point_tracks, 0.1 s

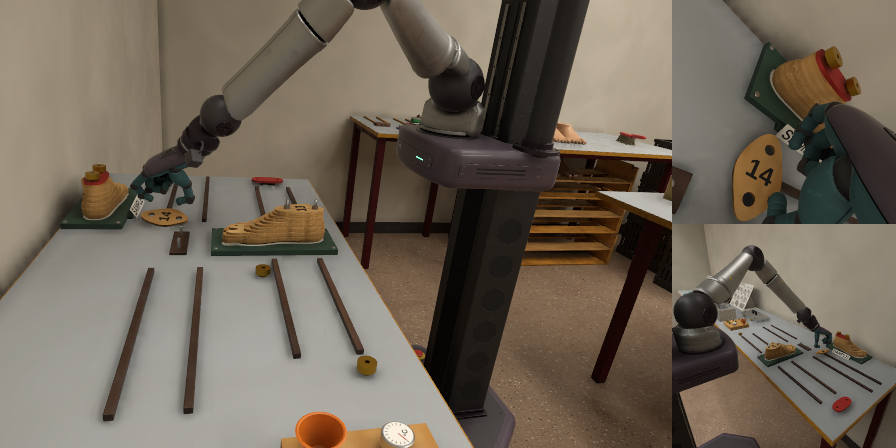R -356 -42 965, -14 79 60, -99 -11 -9, 28, tips 16 17 107, 16 77 107, 6 43 74, -10 40 66, -22 39 60. Base. Camera 378, 10 -93 -35
0: (159.4, 152.3, 0.893)
1: (176.2, 204.3, 0.967)
2: (152.5, 201.6, 0.963)
3: (0.016, 0.017, 0.107)
4: (0.016, 0.077, 0.107)
5: (0.006, 0.043, 0.074)
6: (-0.010, 0.040, 0.066)
7: (-0.022, 0.039, 0.060)
base: (0.000, 0.000, 0.000)

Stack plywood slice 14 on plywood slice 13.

0: (159.9, 164.9, 0.901)
1: (176.5, 215.5, 0.975)
2: (153.0, 212.9, 0.971)
3: (0.016, 0.017, 0.106)
5: (0.006, 0.044, 0.074)
7: (-0.021, 0.039, 0.060)
